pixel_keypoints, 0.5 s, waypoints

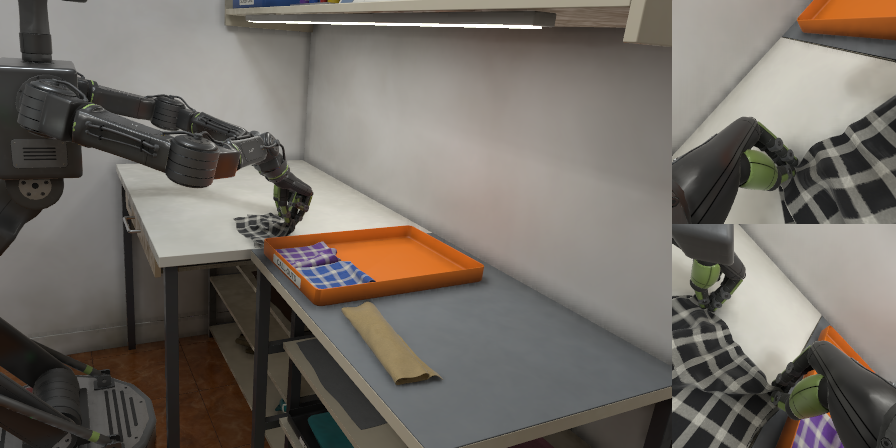R -113 -13 1508, -6 95 29, 80 -13 58, 0, tips 17 35 125, 23 50 126, 8 48 126, -10 43 56, -22 42 51. L -153 -32 1705, -11 95 30, -96 -3 -27, 0, tips 15 -39 125, 25 -47 125, 6 -49 127, -10 -43 56, -22 -42 51. Base. Camera 1318, 7 -95 -30

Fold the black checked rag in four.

R458423499t501522491i497488495m497489494r500500500l501500501 L450417498444476498450477498t503476490i495509496m498513493r500500500l501501501 B500500500
